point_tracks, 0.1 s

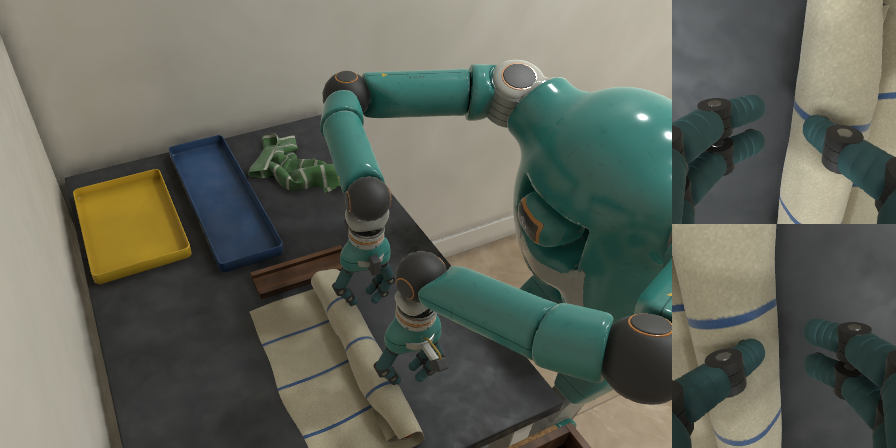R 50 132 1143, -1 73 68, 92 -26 29, 23, tips 0 -20 146, 12 20 147, -12 19 147. L 116 246 1017, -1 73 68, -92 26 -30, 22, tips 0 20 145, 12 -19 147, -12 -19 146. Base. Camera 932, 0 -74 -67
0: (364.5, 248.5, 1.061)
1: (351.4, 297.7, 1.136)
2: (372.3, 290.9, 1.149)
3: (0.000, -0.020, 0.146)
4: (0.012, 0.020, 0.147)
5: (-0.012, 0.019, 0.147)
10: (412.6, 326.9, 0.935)
11: (394.3, 376.3, 1.010)
12: (416.8, 367.9, 1.023)
13: (0.000, 0.020, 0.145)
14: (0.012, -0.019, 0.147)
15: (-0.012, -0.019, 0.146)
base: (0.000, 0.000, 0.000)

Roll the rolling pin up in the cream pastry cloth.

0: (344.9, 254.5, 1.051)
1: (332.9, 303.9, 1.126)
2: (354.7, 296.7, 1.139)
3: (0.000, -0.020, 0.145)
5: (-0.012, 0.020, 0.147)
10: (391.2, 334.6, 0.925)
11: (374.1, 384.0, 1.000)
12: (397.8, 375.1, 1.013)
14: (0.012, -0.020, 0.147)
15: (-0.012, -0.020, 0.146)
